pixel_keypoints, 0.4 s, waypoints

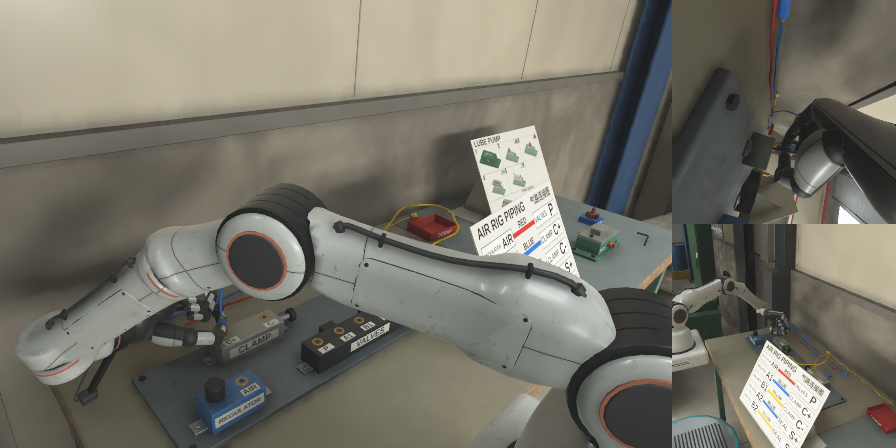R -202 188 895, 89 25 37, -21 -51 84, 0, tips 22 52 153, 26 80 156, 9 62 97, -14 57 87, -30 57 78. Base. Camera 627, 5 -91 -42

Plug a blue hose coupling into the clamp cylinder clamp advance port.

R330643500394666504394650508t505521489i503479488m500500493r500502494l500502495
